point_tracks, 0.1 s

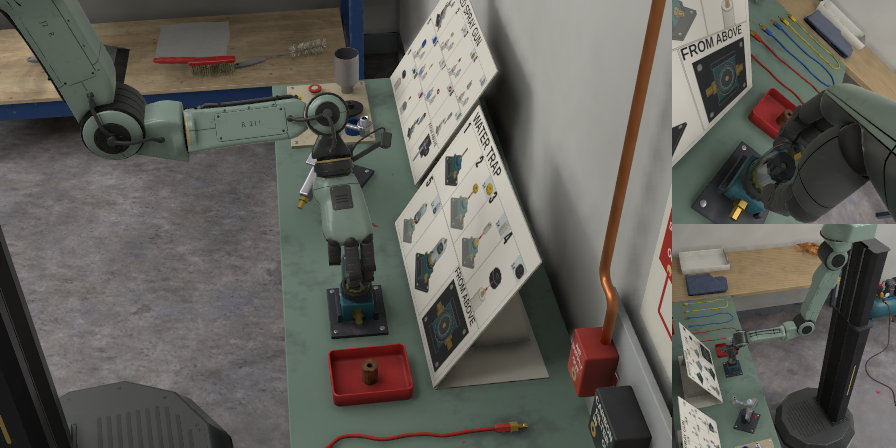R 33 71 1635, 4 76 65, 17 64 -75, 41, tips 20 26 148, 31 86 150, 8 86 150, -14 52 67. Camera 1226, -3 -76 -65
0: (352.7, 210.7, 1.558)
1: (351.2, 253.1, 1.658)
2: (357.7, 276.9, 1.613)
3: (0.020, 0.026, 0.148)
4: (0.031, 0.086, 0.150)
5: (0.008, 0.086, 0.150)
6: (-0.014, 0.052, 0.067)

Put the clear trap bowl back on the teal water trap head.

0: (353.0, 211.2, 1.558)
1: (356.6, 256.2, 1.653)
2: (351.8, 274.5, 1.619)
3: (0.021, 0.045, 0.144)
4: (0.029, 0.076, 0.148)
5: (0.008, 0.077, 0.147)
